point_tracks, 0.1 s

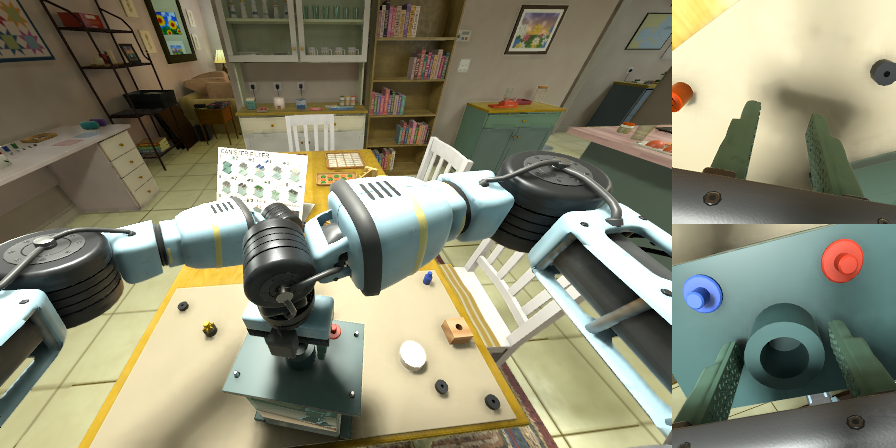R -61 201 366, 0 78 63, 99 9 -11, 66. L -118 161 613, 0 78 62, 76 40 -50, 36. Base. Camera 618, 0 -78 -62
0: (288.2, 305.9, 0.291)
1: (272.6, 342.2, 0.371)
2: (323.6, 349.8, 0.362)
10: (286.0, 250.7, 0.538)
11: (298.9, 287.3, 0.599)
12: (285.3, 276.4, 0.627)
base: (0.000, 0.000, 0.000)

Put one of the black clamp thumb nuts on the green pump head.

0: (292.8, 292.8, 0.274)
1: (275.4, 333.6, 0.354)
2: (328.9, 341.4, 0.345)
10: (298.9, 252.6, 0.525)
11: (310.7, 289.8, 0.586)
12: (296.2, 278.5, 0.614)
